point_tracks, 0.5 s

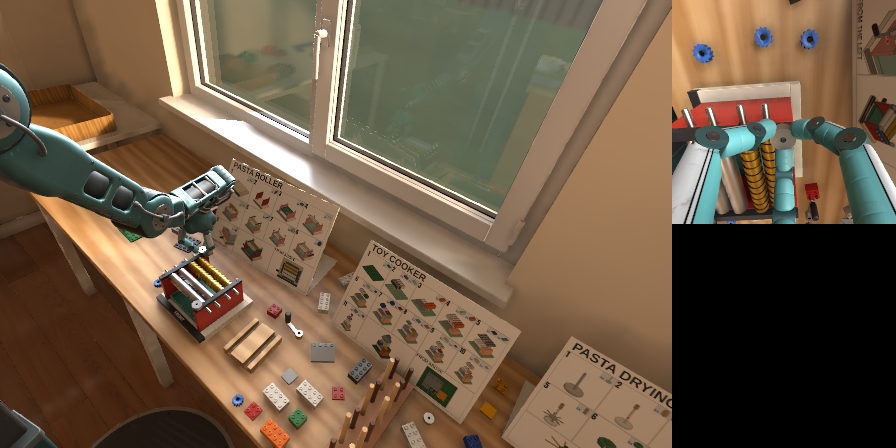R -394 72 1079, -10 76 64, 96 -11 27, 18, tips 0 -17 151, 14 8 151, -16 9 152. Base. Camera 918, 10 -76 -64
0: (195.8, 216.0, 1.002)
1: (194.9, 248.2, 1.074)
2: (208.5, 246.6, 1.084)
3: (0.000, -0.017, 0.151)
4: (0.014, 0.008, 0.151)
5: (-0.016, 0.009, 0.152)
base: (0.000, 0.000, 0.000)

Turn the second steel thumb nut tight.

0: (195.6, 216.2, 0.999)
1: (198.0, 246.4, 1.078)
2: (205.2, 248.5, 1.075)
3: (0.000, 0.002, 0.141)
4: (-0.010, -0.003, 0.136)
5: (0.010, -0.003, 0.135)
